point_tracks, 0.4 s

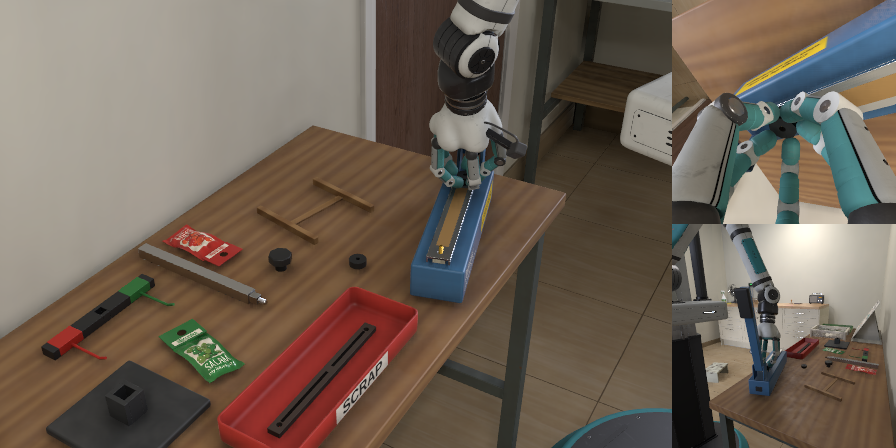R 204 -81 1292, 11 63 77, -97 -10 23, 24, tips 0 -20 146, 14 -12 144, 17 8 144, -6 20 145, -18 0 144. Base. Camera 731, -3 -84 -54
0: (464.6, 116.2, 1.200)
1: (478.1, 173.1, 1.287)
2: (450.2, 170.7, 1.297)
3: (0.000, -0.020, 0.146)
4: (0.014, -0.012, 0.144)
5: (0.017, 0.008, 0.144)
6: (-0.006, 0.020, 0.145)
7: (-0.018, 0.000, 0.144)
base: (0.000, 0.000, 0.000)

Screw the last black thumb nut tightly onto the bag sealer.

0: (463.9, 99.4, 1.171)
1: (481.8, 159.1, 1.257)
2: (445.4, 156.2, 1.269)
3: (0.000, -0.026, 0.146)
4: (0.024, -0.009, 0.146)
5: (0.016, 0.020, 0.146)
6: (-0.014, 0.021, 0.146)
7: (-0.024, -0.007, 0.146)
